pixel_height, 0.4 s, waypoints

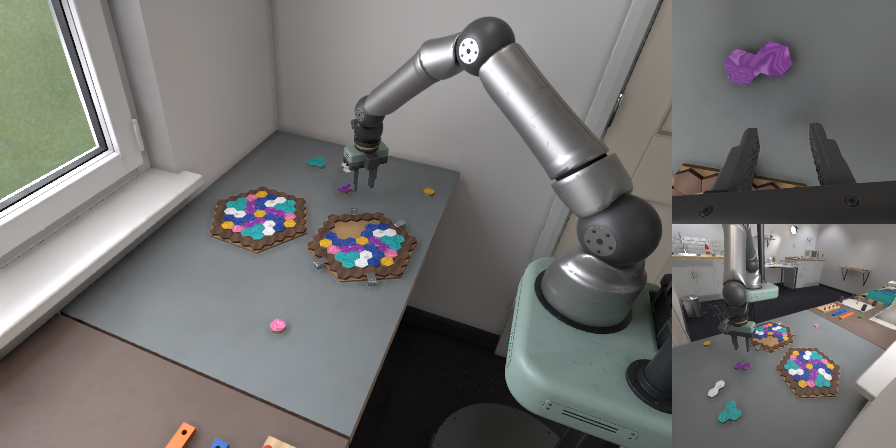R 92 695 1065, -2 100 5, 92 0 39, 42. Base. Camera 748, 2 62 79, 100 -3 0

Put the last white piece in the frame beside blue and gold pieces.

R351163048505472503500 B500500500
